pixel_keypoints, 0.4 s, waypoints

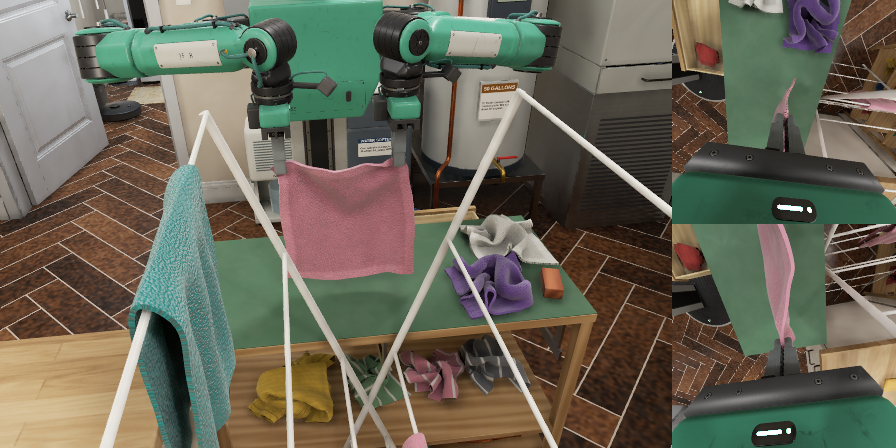R -98 -103 950, 3 85 53, 10 52 -85, 3. L 111 -118 961, 3 85 53, 8 53 -85, 4. Base. Camera 1531, -4 -85 -53

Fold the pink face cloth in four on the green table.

R430305483437403481437409486 L559295484558397487556391483 B500500500
